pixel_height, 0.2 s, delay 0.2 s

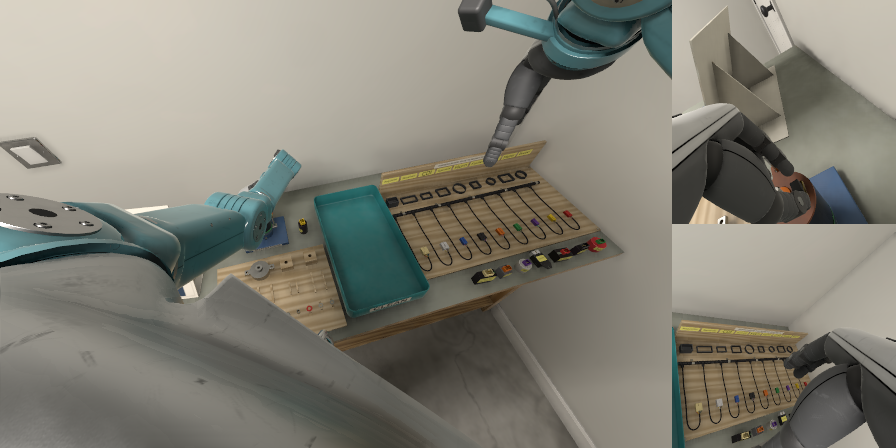R 225 205 310, 0 100 0, 55 0 84, 96, tips 15 -12 123, 21 106 124, 4 106 125. L -260 638 560, -11 97 21, 94 3 35, 10, tips 15 -29 124, 15 -65 125, 7 -44 73. Base. Camera 782, 0 79 61, 100 0 0

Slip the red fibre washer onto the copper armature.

R501133577 L253199173500500500501t500500500i500500500m500500500 B500500500
